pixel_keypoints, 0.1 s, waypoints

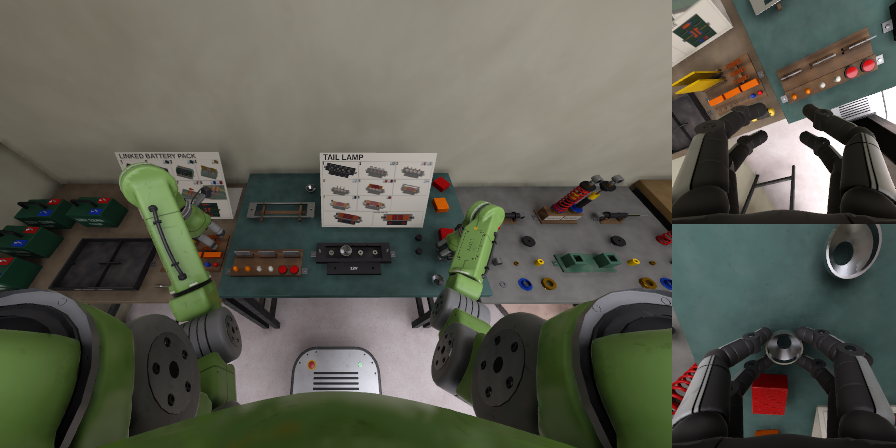R 421 117 868, 0 55 84, -100 1 -1, 26, tips 19 -21 147, 18 22 147, -18 22 147, -18 -21 147. L -366 35 660, -7 42 90, 90 42 -13, 40, tips 18 28 146, 18 -28 146, -18 -28 146, -18 28 146. Base. Head 0 57. Camera 821, 0 -54 -84

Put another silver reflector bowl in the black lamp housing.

R625521500614545500606545500t500503499i500495498m500497499r500504500 L350489501379522501364511499t500500500i500500500m500500500r500500500 B501500500 E500499
